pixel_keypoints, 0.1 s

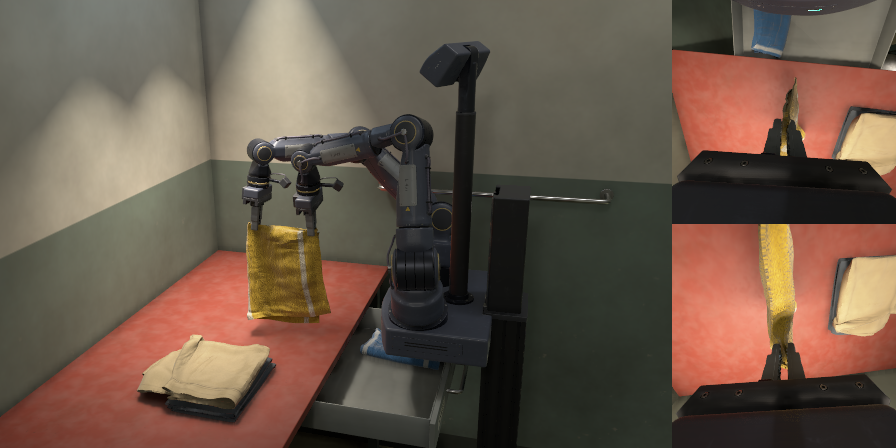R -239 4 1959, -9 96 26, -27 22 -94, 8. L -70 19 1907, 6 90 43, -28 43 -86, 7. Base. Camera 1768, -2 -95 -32

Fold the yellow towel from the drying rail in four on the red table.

R418446480416505479414507483 L468456479471516482473511479 B500500500
